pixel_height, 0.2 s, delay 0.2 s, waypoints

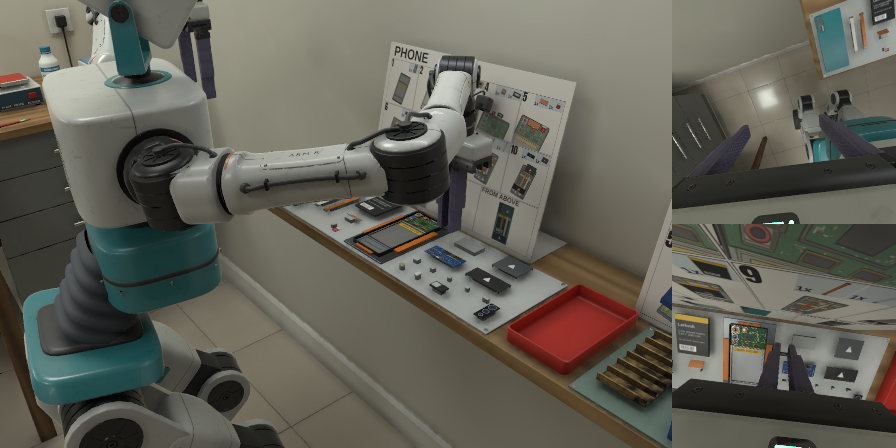R 177 527 978, 0 100 0, 60 0 -80, 14. L -299 351 1295, 0 100 0, 45 0 -89, 128. Base. Camera 569, -2 47 88, 100 4 0

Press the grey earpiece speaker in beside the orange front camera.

R435208034500500499498 L199083218500500500500 B500500500
